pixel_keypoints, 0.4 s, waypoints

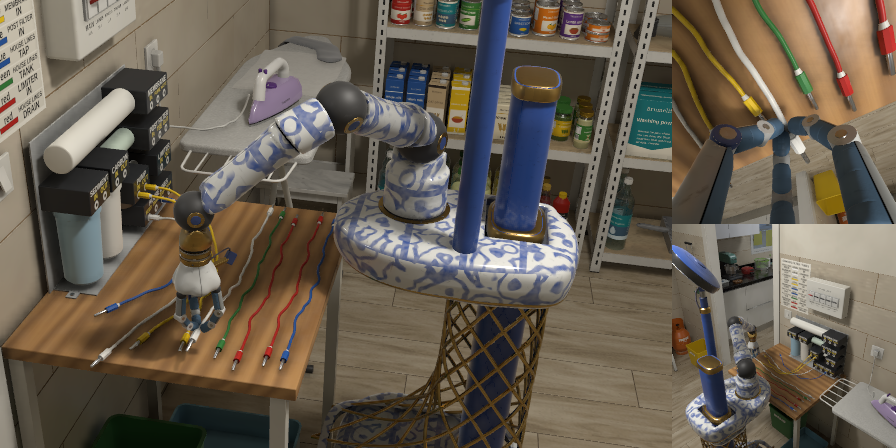R -270 196 1719, -5 87 48, 35 47 -81, 3, tips 0 -9 145, 11 7 146, -7 1 143. Base. Camera 1075, 4 -88 -48

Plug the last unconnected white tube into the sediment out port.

R361570499361643498363651501t500506497i490494495m506500497 B500499500
